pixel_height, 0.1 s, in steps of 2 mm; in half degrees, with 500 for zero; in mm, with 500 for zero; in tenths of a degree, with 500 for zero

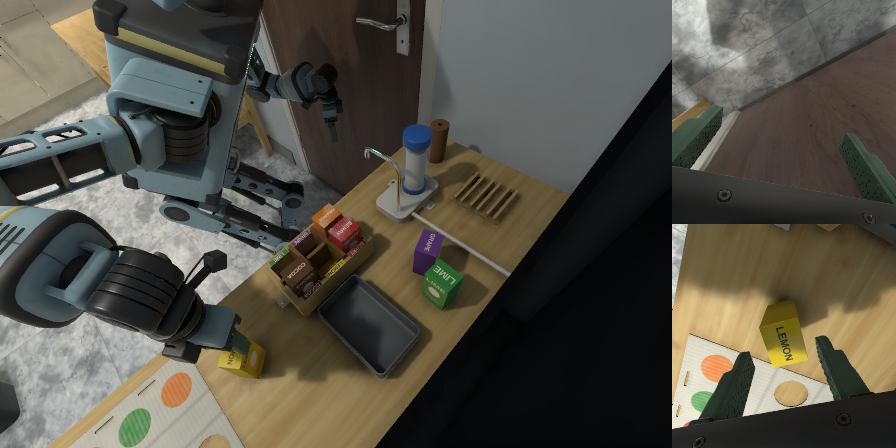R -256 487 133, 0 100 -1, 99 0 -16, 58. L -125 767 1001, 0 100 0, -3 0 100, 110. Base. Camera 1399, -12 81 58, 99 15 0

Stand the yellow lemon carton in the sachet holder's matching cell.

R221346456500495500500 L333128316 B500500500
